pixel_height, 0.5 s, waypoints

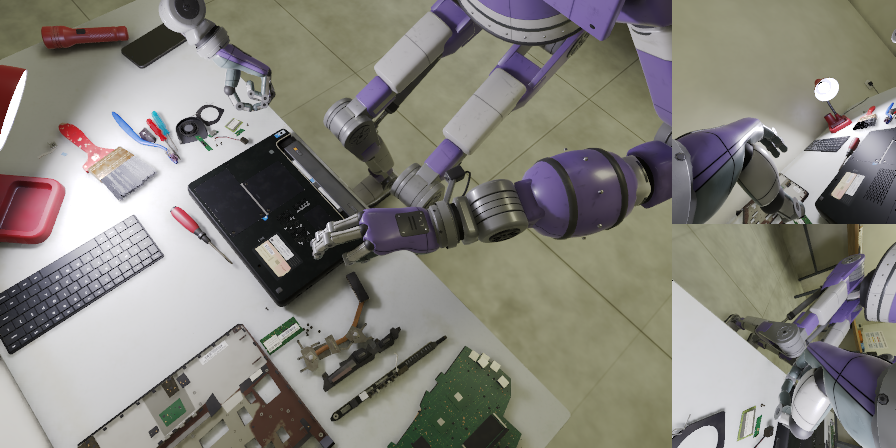R -105 757 629, 11 79 -60, 95 9 30, 0, tips 18 39 106, 19 53 108, 6 45 64, -10 42 58. L 57 638 283, -60 79 -12, 77 61 16, 71, tips 15 -4 125, 24 -89 126, 7 -90 125, -10 -40 66. Base. Camera 788, 7 89 45, 100 -8 0

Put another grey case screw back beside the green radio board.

R251111034458546493500t500502499i500497498m500500500r500499501 L341250150500500500499t500500500m500500500r500500500 B500500500
